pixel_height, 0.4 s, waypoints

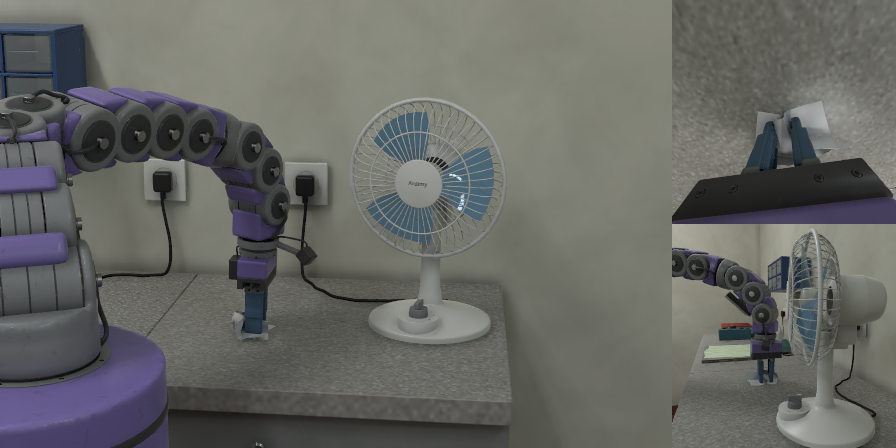R -134 624 1808, -4 100 1, -14 0 -99, 23. Base. Camera 638, 0 24 97, 100 0 0

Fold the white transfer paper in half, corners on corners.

R255325009500500500486 B500500500
